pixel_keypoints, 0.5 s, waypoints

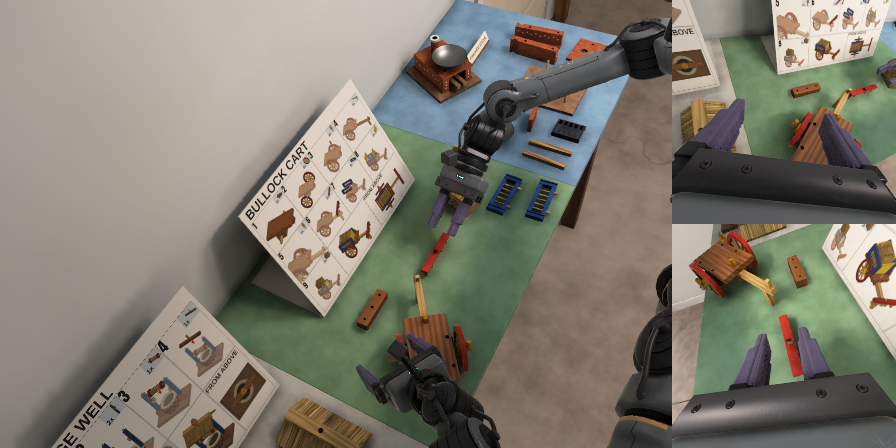R 226 4 1423, -40 91 8, -79 -38 48, 36. L 90 229 1148, -36 -18 92, 85 -47 24, 93. Base. Camera 1234, -12 -60 -79

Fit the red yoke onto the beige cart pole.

R623429503614515503590501500 L585741500578675500525724501 B500500500
